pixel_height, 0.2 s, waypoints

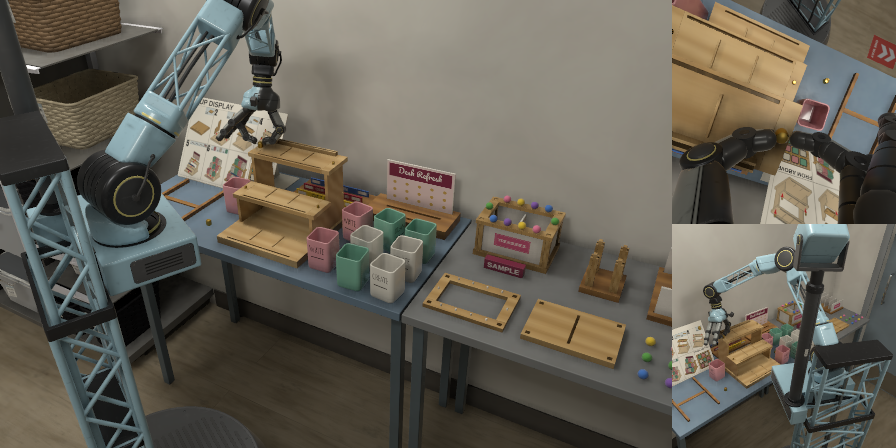R -268 779 1777, -12 96 -26, -98 -6 21, 16, tips 0 -22 158, 30 121 160, 0 17 160, -30 121 160. Base. Camera 1020, -2 52 85, 100 3 0

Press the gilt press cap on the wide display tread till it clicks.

R259143236500500500491t500505500i500504497m500495500r500504497 B500500500
